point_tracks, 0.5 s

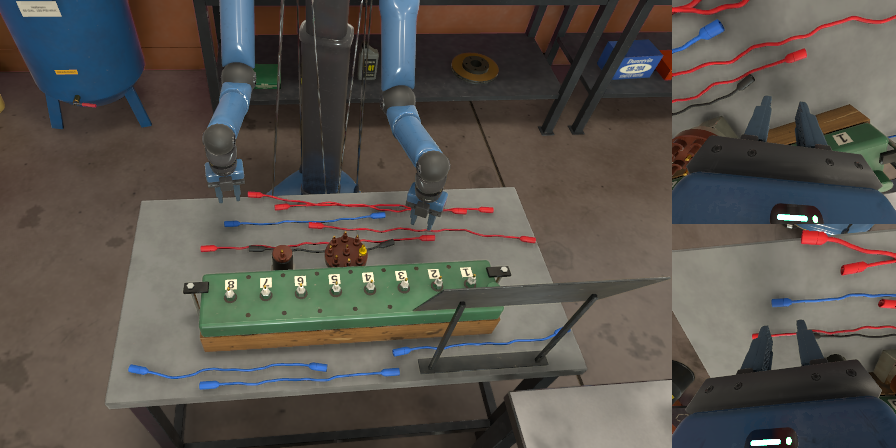R -295 -77 1416, -7 57 82, 98 -13 17, 36. L 235 -7 1396, 2 58 81, 91 32 -26, 36. Base. Camera 2038, 5 -61 -79
0: (223.1, 166.4, 1.318)
1: (217.8, 196.1, 1.412)
2: (238.2, 193.7, 1.421)
10: (426.7, 192.8, 1.299)
11: (431.1, 223.8, 1.389)
12: (411.6, 217.2, 1.403)
base: (0.000, 0.000, 0.000)

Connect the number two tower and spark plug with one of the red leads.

0: (226.1, 188.2, 1.318)
1: (213.3, 214.1, 1.408)
2: (229.0, 203.4, 1.436)
10: (419.9, 201.8, 1.323)
11: (431.0, 227.2, 1.416)
12: (415.6, 216.0, 1.441)
